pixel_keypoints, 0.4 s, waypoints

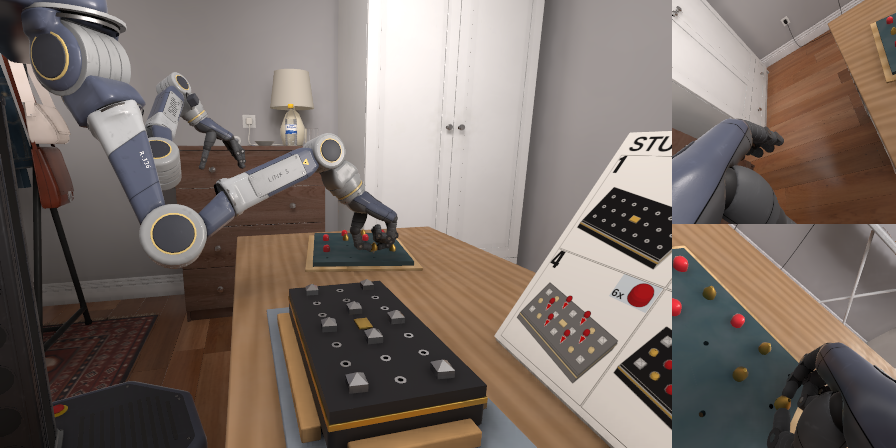R 82 60 782, 0 98 21, 97 -5 24, 3, tips 17 33 106, 18 59 108, 7 44 69, -10 40 62, -21 40 56. L -335 -175 1092, 1 98 20, -85 11 -51, 96, tips 15 12 123, 21 -106 124, 4 -106 125, -13 -107 122, -28 -104 102. Base. Camera 248, 0 -98 -21

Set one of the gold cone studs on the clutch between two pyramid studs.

R541440395535533399544533396t500501500i500498499m500500497r500501498l500501498 B500500500
